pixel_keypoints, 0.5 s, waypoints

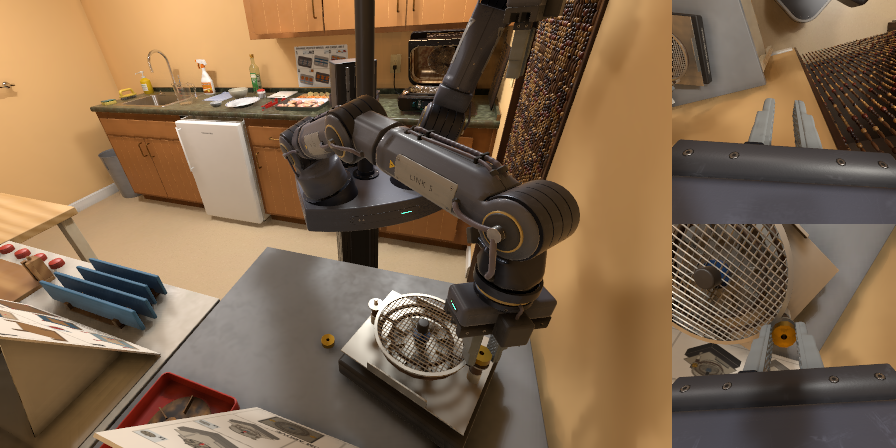R 205 181 432, 6 83 55, 99 -10 4, 24. L 322 -276 548, 7 83 55, 63 -47 62, 20. Base. Camera 539, -6 -83 -56

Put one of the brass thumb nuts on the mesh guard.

R663600499637682518650698480 L697146500680266500675271500 B500500500
